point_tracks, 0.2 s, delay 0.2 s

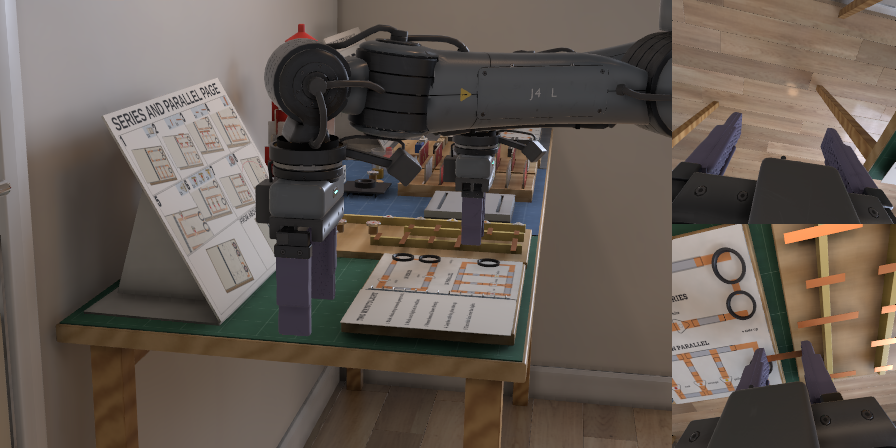R 206 13 1582, 0 97 25, 21 -25 95, 40. L -26 74 986, 0 97 25, 20 -24 95, 94. Base. Camera 466, 0 -97 -25
0: (474.8, 153.0, 1.551)
1: (470.0, 236.6, 1.554)
2: (473.6, 226.5, 1.610)
10: (307.0, 176.6, 0.956)
11: (320.6, 283.7, 1.040)
12: (292.6, 322.2, 0.932)
base: (0.000, 0.000, 0.000)

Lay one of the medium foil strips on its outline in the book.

0: (451.4, 163.0, 1.480)
1: (446.4, 250.5, 1.483)
2: (450.8, 240.0, 1.537)
10: (306.9, 176.5, 0.956)
11: (320.5, 283.6, 1.040)
12: (292.6, 322.2, 0.932)
